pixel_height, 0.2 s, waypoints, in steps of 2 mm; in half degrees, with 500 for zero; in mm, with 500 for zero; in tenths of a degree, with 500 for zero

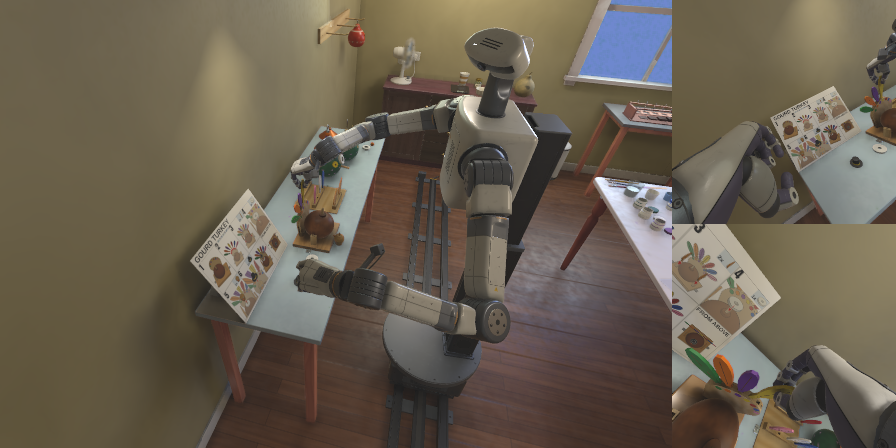R -104 764 1189, 3 97 26, -97 -4 26, 0, tips 15 39 124, 23 54 125, 6 55 125, -10 42 56, -22 42 51. L -30 682 618, -15 88 44, 86 34 -38, 13, tips 17 -27 106, 18 -66 108, 7 -44 74, -10 -41 66, -21 -39 60. Base. Camera 1708, 2 63 78, 100 -4 0

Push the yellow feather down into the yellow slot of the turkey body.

R301186469500500500499t501513495i499493498m499493497r499501500l500500500 L313280513500500500501t500500500i500500500m500500500l499500499 B500500500
